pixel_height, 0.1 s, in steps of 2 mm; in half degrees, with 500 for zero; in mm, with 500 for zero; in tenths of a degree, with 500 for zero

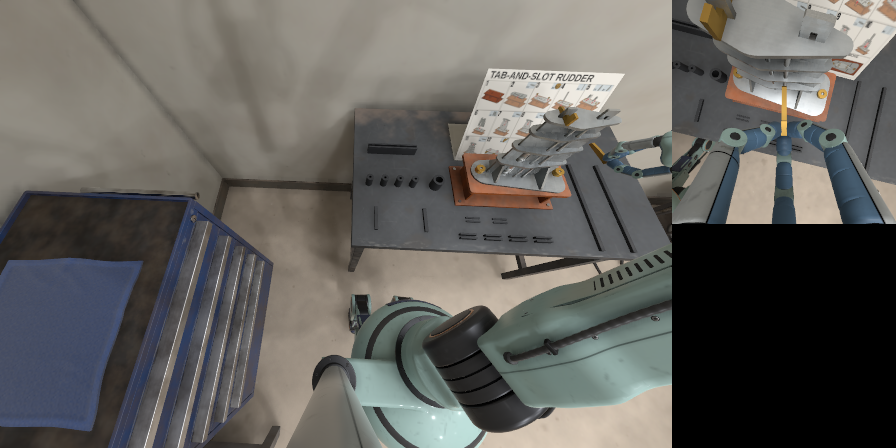R 641 422 329, -7 90 44, 94 20 -27, 3, tips 0 -10 146, 9 5 146, -7 4 145. Base. Camera 1500, 0 93 37, 100 0 0

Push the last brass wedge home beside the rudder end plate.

R630139556506521502497t500508496i491491494m507496496 B500500500
